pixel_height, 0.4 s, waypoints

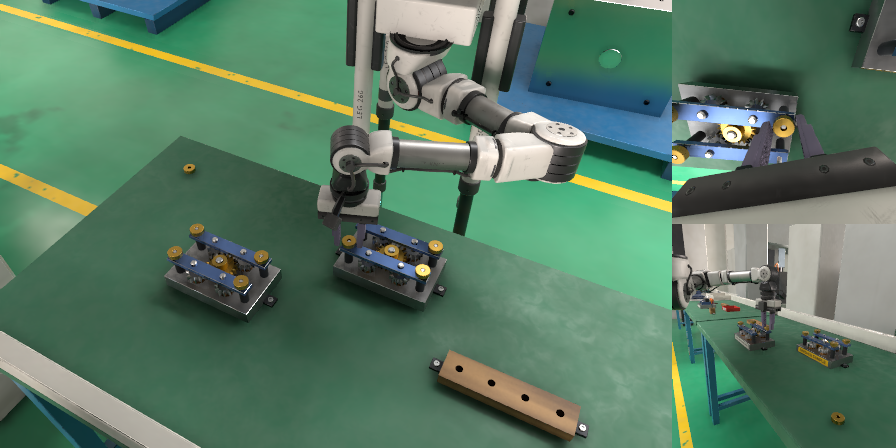R 19 793 705, 0 100 0, -99 0 15, 34. Base. Camera 887, -1 73 69, 100 1 0

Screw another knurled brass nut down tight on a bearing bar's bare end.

R348239095500398500500
